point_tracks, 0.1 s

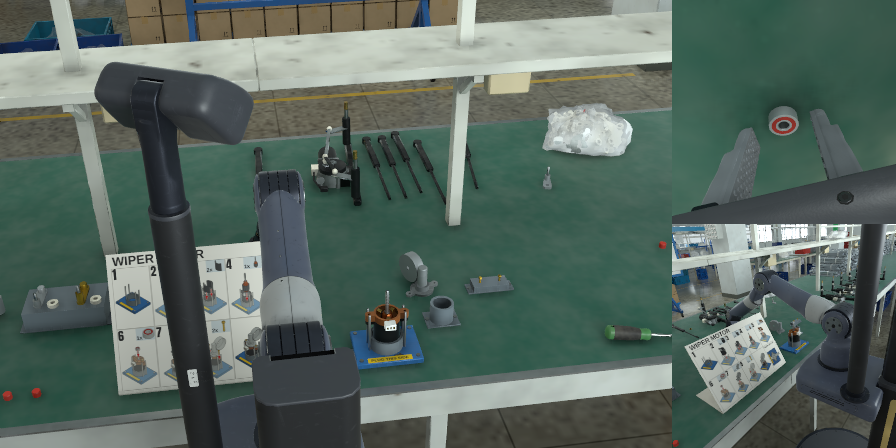R -207 142 2010, -30 75 59, -30 51 -81, 44. Base. Camera 1200, -2 -85 -53
0: (265.4, 244.3, 1.939)
1: (258.1, 272.1, 2.035)
2: (248.6, 286.4, 1.984)
base: (0.000, 0.000, 0.000)

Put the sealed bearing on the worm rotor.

0: (264.0, 247.4, 1.945)
1: (256.8, 274.8, 2.042)
2: (247.2, 289.2, 1.990)
